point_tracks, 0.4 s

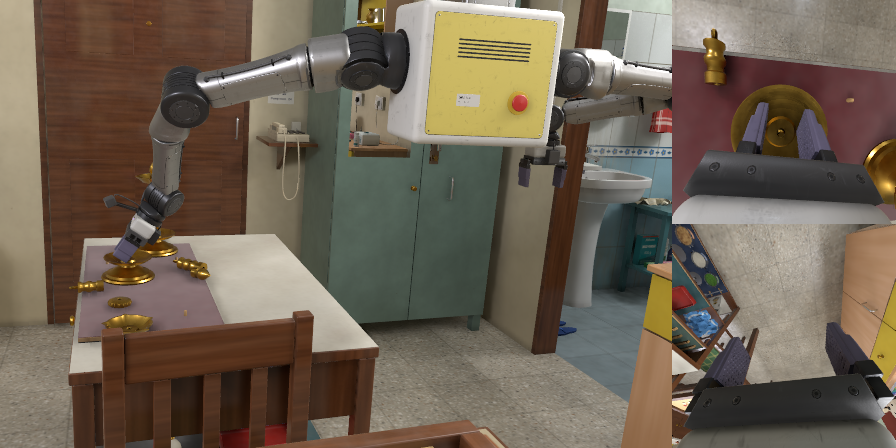R 557 -114 1777, -6 97 23, 97 0 26, 94. L -530 70 1628, -61 79 5, -24 -24 94, 38. Base. Camera 560, 6 -97 -23
0: (546.0, 136.9, 1.749)
1: (521.3, 180.8, 1.763)
2: (558.4, 181.4, 1.792)
10: (150.5, 212.8, 1.621)
11: (122.8, 247.9, 1.655)
12: (121.2, 254.6, 1.601)
base: (0.000, 0.000, 0.000)

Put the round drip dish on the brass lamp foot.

0: (546.0, 136.8, 1.749)
1: (521.3, 180.7, 1.763)
2: (558.4, 181.4, 1.792)
10: (150.7, 212.2, 1.621)
11: (123.2, 246.7, 1.661)
12: (121.2, 254.7, 1.594)
